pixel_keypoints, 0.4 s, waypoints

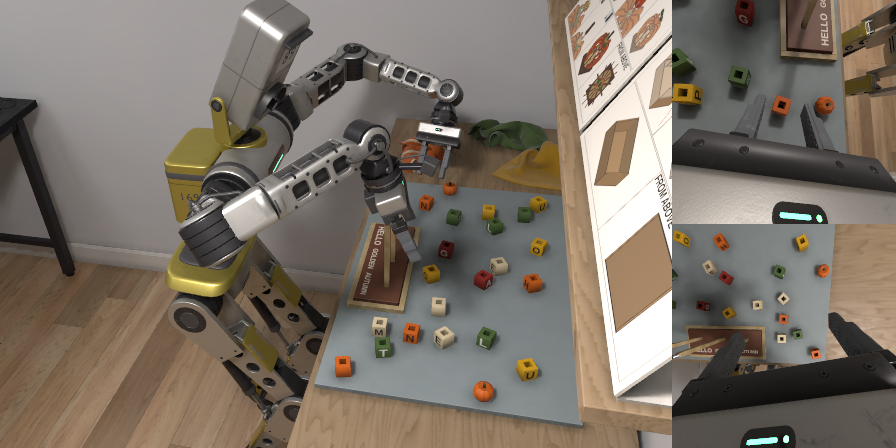R 135 18 1199, 41 74 54, 0 59 -81, 110. L 245 -134 1721, -23 97 0, -91 -21 34, 47. Base. Camera 1027, -4 -81 -59

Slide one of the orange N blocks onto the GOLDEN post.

R549436500 L606365507581427509605436506 B500500500
